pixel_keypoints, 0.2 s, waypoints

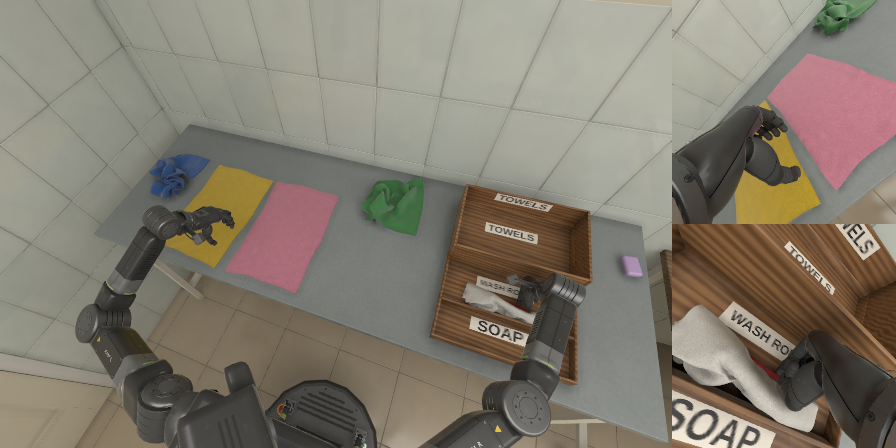R 559 239 974, -3 75 66, 36 -61 71, 0, tips 21 44 80, 17 48 124, 6 43 75, -10 40 67, -23 38 59. L -366 30 1031, 8 53 84, -53 73 -42, 59, tips 15 -10 125, 21 -84 125, 4 -84 125, -13 -85 122, -28 -87 109. Base. Camera 1010, -7 -53 -84

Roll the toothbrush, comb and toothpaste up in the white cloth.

R699579501682622499682614499t500500501i499504501m500500500r500499500l500500500 L371481500377528498395497502t500500500i500500500m500500500r500500500l500500500 B500500500
